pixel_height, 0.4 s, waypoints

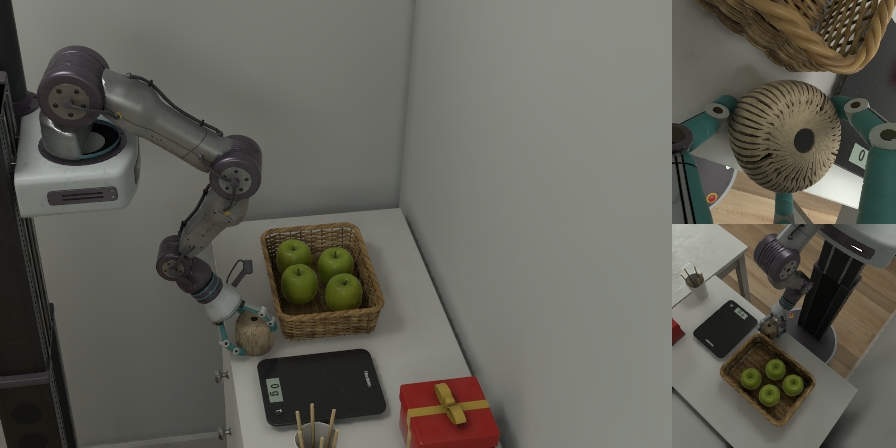R -120 1292 1418, 61 79 2, 23 -16 -96, 75, tips 0 -46 123, 38 22 123, -37 21 123. Camera 1332, 2 59 81, 100 -3 0

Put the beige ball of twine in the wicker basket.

R253330043500500500483t500512499i483490497m517490497
